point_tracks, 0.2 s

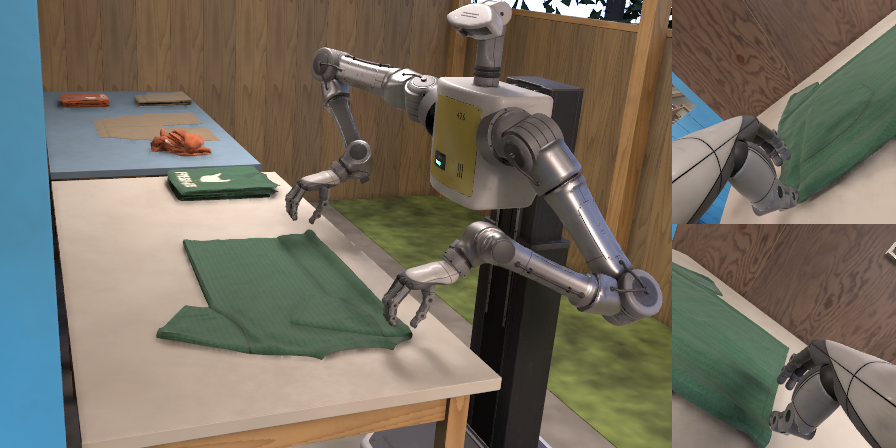R -90 -20 2184, -33 92 20, -88 -22 -43, 39, tips 14 23 134, 25 78 136, 7 78 135, -11 78 131. L 140 198 1636, -31 92 23, 90 20 38, 39, tips 14 -23 134, 25 -78 135, 7 -78 135, -11 -79 131. Base. Camera 749, 5 -95 -32
0: (316.6, 175.6, 2.160)
1: (312.0, 218.2, 2.196)
2: (293.1, 213.4, 2.171)
3: (0.014, 0.023, 0.134)
4: (0.025, 0.078, 0.136)
5: (0.007, 0.078, 0.135)
6: (-0.011, 0.078, 0.131)
10: (420.9, 265.2, 1.608)
11: (414.1, 319.7, 1.647)
12: (389.6, 315.3, 1.625)
13: (0.014, -0.023, 0.134)
14: (0.025, -0.078, 0.135)
15: (0.007, -0.078, 0.135)
16: (-0.011, -0.079, 0.131)
base: (0.000, 0.000, 0.000)

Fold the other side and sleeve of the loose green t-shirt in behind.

0: (316.8, 171.2, 2.157)
1: (312.1, 213.9, 2.193)
2: (293.3, 209.1, 2.168)
6: (-0.011, 0.078, 0.132)
10: (421.5, 259.4, 1.604)
11: (414.5, 314.2, 1.643)
12: (390.2, 309.6, 1.621)
14: (0.025, -0.079, 0.135)
15: (0.007, -0.079, 0.135)
